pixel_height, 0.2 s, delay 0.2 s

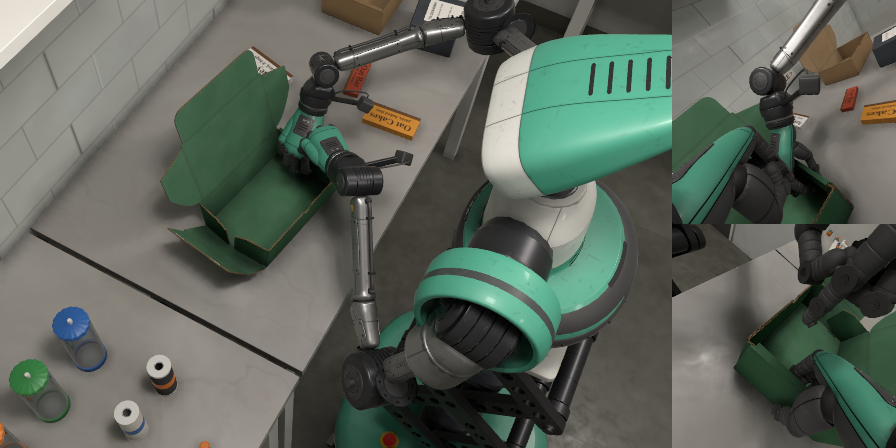R 24 1301 930, 7 99 10, -46 12 -88, 4, tips 15 37 124, 21 57 125, 4 55 124, -12 55 121, -27 54 109. L 52 1191 872, -14 94 31, 39 34 -86, 0, tips 21 -44 80, 17 -47 124, 6 -43 74, -10 -40 66, -22 -39 60. Base. Camera 1321, 5 85 52, 100 -6 0

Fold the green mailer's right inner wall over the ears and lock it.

R307164019500500500496t499513495i500493498m500496498r500500500l500500500 L328155104500491501500t500500500i499499501m500500500r500500500l500500501 B500500500
